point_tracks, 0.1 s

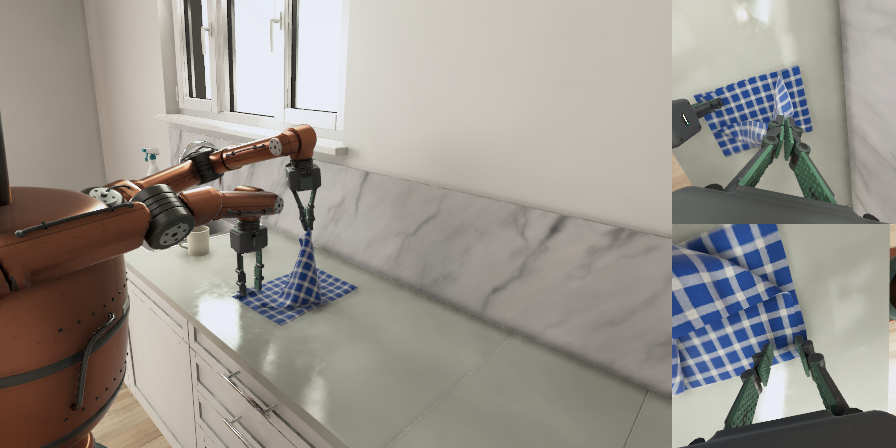R -257 184 1251, -4 95 32, -71 20 -68, 40. L -88 0 1292, 5 91 40, 96 -16 24, 3. Camera 1524, 5 -95 -31
0: (248.4, 247.1, 1.213)
1: (257.9, 281.3, 1.272)
2: (240.9, 287.2, 1.231)
10: (303.4, 186.3, 1.244)
11: (310.2, 222.4, 1.295)
12: (303.0, 223.6, 1.289)

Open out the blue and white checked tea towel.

0: (248.5, 251.2, 1.216)
1: (258.3, 284.8, 1.275)
2: (241.3, 291.1, 1.235)
10: (303.3, 186.3, 1.244)
11: (310.5, 222.3, 1.295)
12: (302.6, 223.6, 1.289)
